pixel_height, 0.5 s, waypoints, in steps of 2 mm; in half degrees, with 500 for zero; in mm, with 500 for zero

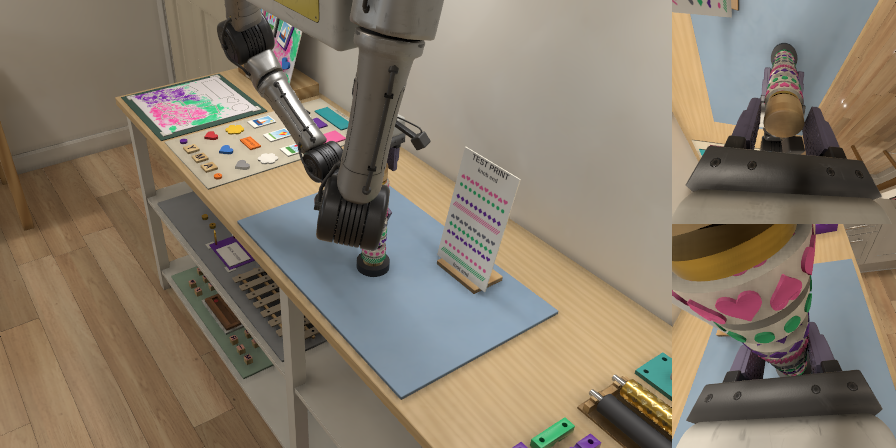R 78 806 1142, 60 40 -70, -76 0 -65, 51. L 79 676 1140, 0 100 0, -80 0 -60, 53. Camera 1737, 0 58 81, 100 0 0

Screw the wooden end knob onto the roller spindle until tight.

R373219465500500500492 L376166530500371500500
